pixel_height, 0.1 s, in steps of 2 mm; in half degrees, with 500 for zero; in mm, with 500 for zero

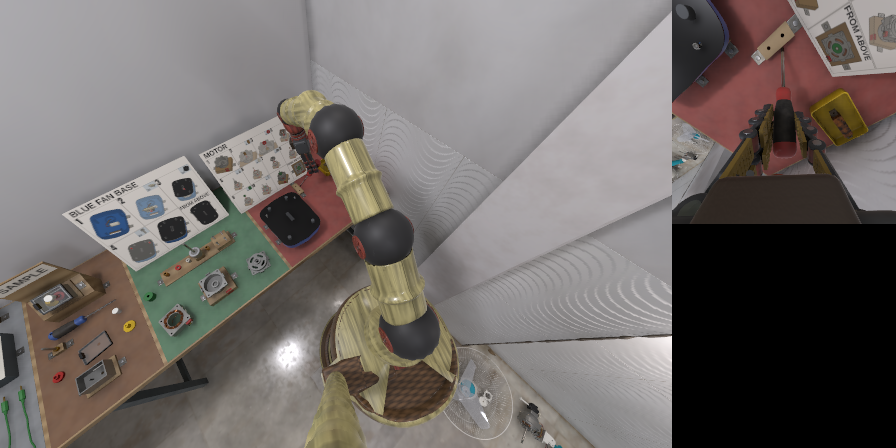R -104 755 730, 21 98 3, -9 -1 100, 29. Camera 1704, 0 87 49, 100 0 0

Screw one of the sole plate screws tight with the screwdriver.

R308165479497499520471
